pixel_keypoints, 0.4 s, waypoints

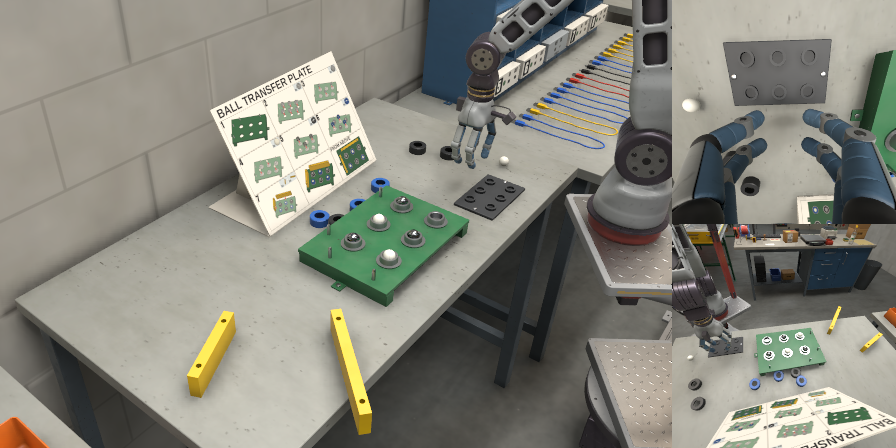R 322 -163 1593, -1 82 58, -63 44 -64, 42, tips 18 -29 147, 18 29 147, -18 29 146, -18 -29 147. Base. Camera 892, 1 -81 -58

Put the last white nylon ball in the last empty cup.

R668311578667367576655382575t500500500i500501500m500500500r500500500 B500500500
